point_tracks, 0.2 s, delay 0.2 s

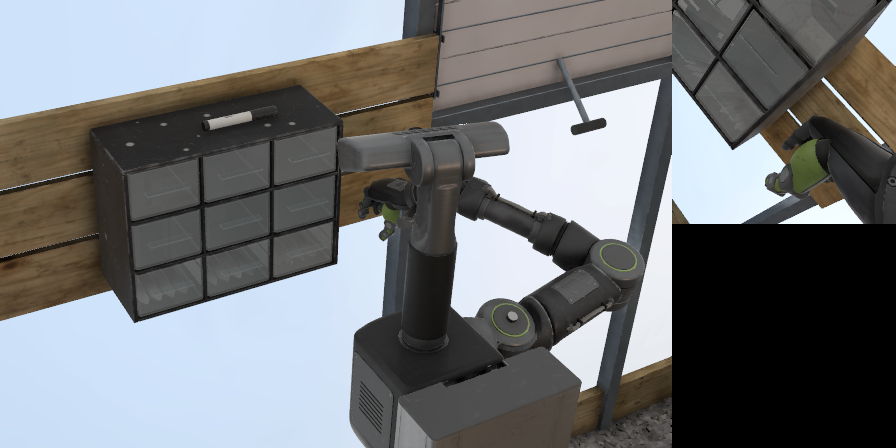R 69 -3 2056, -22 68 70, -63 -65 42, 27, tips 16 20 114, 18 78 113, 6 50 71, -12 46 64, -26 43 58. Camera 2187, 4 -84 -54
0: (388.8, 175.5, 1.971)
1: (380.8, 230.0, 2.046)
2: (364.1, 213.3, 2.066)
3: (0.016, 0.020, 0.114)
4: (0.018, 0.078, 0.113)
5: (0.006, 0.050, 0.071)
6: (-0.012, 0.046, 0.064)
7: (-0.026, 0.043, 0.058)

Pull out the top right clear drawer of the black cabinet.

0: (411.3, 180.3, 1.912)
1: (389.1, 224.9, 2.001)
2: (373.2, 208.4, 2.006)
3: (0.016, 0.023, 0.114)
4: (0.017, 0.075, 0.113)
6: (-0.012, 0.046, 0.063)
7: (-0.026, 0.044, 0.059)
